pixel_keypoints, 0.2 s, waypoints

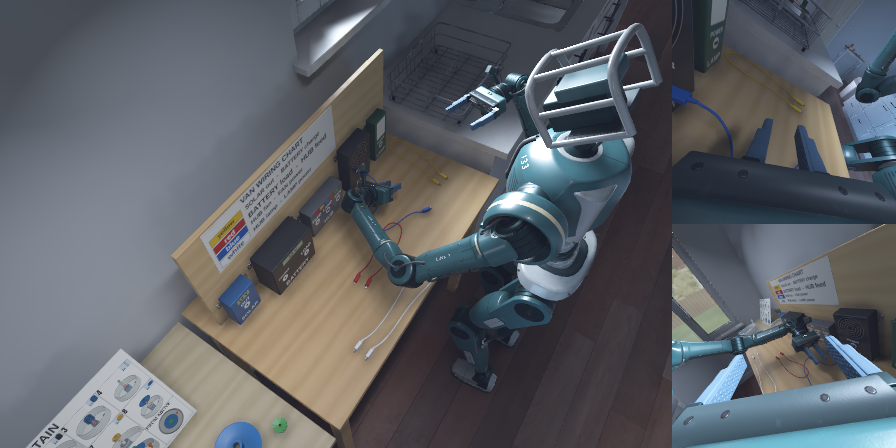R 378 -319 1395, -85 52 -10, -43 -56 71, 110. L 192 -131 1565, 68 -30 67, 74 24 -63, 32. Base. Camera 1314, -7 -58 -81

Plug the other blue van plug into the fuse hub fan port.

R656311500 L542456487570458492558449491 B499500500
